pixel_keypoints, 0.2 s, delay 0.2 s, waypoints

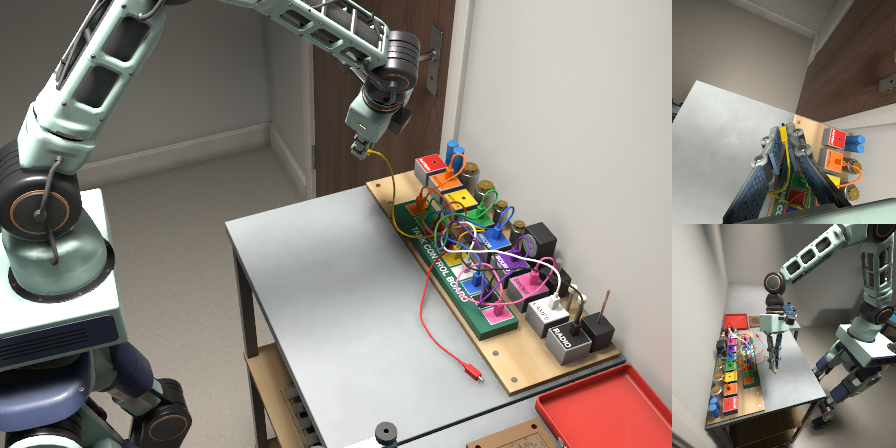R 48 -136 1394, -13 33 94, 57 -75 34, 11. Base. Camera 1009, 0 -74 -67

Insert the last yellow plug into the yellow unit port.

R546339476541406475545392474 B500500500
